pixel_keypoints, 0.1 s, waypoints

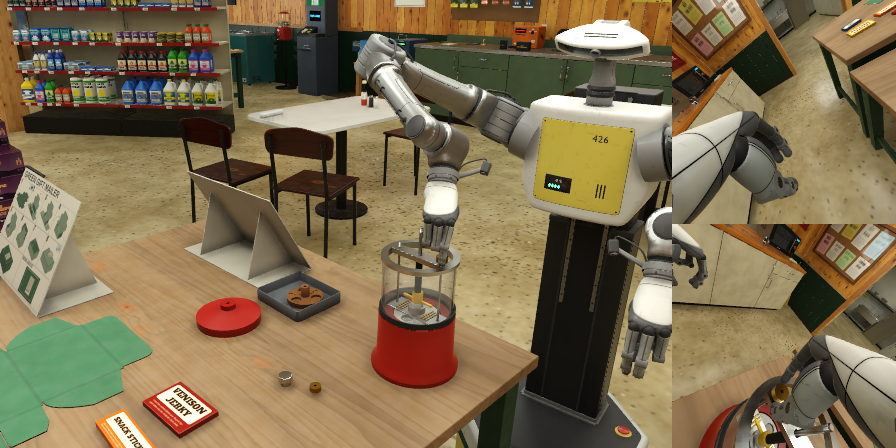R 222 63 1188, 0 93 37, -26 36 -90, 18, tips 15 27 134, 16 75 135, 7 47 80, -11 44 71. L 514 237 992, 0 93 37, 50 -32 81, 30, tips 15 -27 134, 25 -73 135, 7 -74 135, -11 -44 71. Base. Camera 794, 0 -93 -37

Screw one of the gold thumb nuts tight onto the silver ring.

R608462500606539497604548502t500506500i500495500m500500500r500500500 L808612501796691502793715498t500501499i501501500m500500500r500500500 B500499500
